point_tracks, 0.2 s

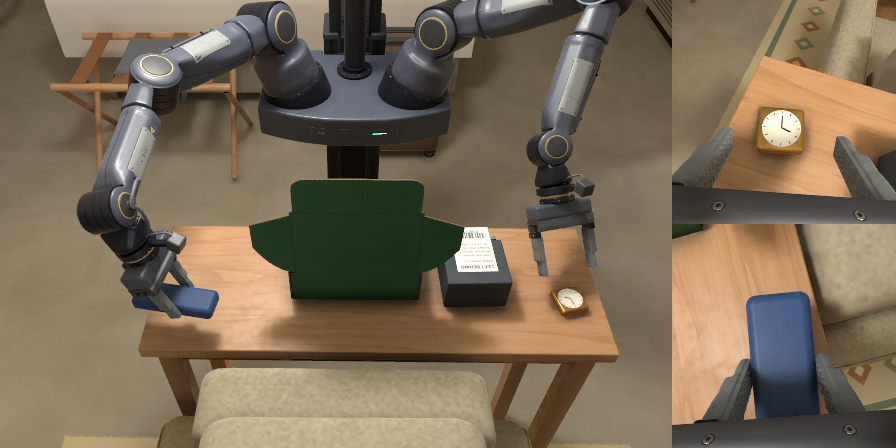R -281 133 1084, 34 69 63, -19 71 -67, 53. L 438 78 1143, 17 99 4, -97 17 -15, 89. Base. Camera 958, -1 -69 -72
0: (142.5, 252.9, 1.008)
1: (186.2, 281.1, 1.108)
2: (171.2, 313.6, 1.059)
10: (556.5, 201.7, 1.139)
11: (539.6, 269.3, 1.135)
12: (592.2, 259.0, 1.151)
base: (0.000, 0.000, 0.000)

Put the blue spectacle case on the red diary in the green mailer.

0: (141.0, 222.7, 1.001)
1: (184.1, 255.9, 1.099)
2: (171.0, 283.1, 1.056)
10: (556.4, 201.3, 1.139)
11: (539.5, 268.9, 1.135)
12: (592.2, 258.6, 1.151)
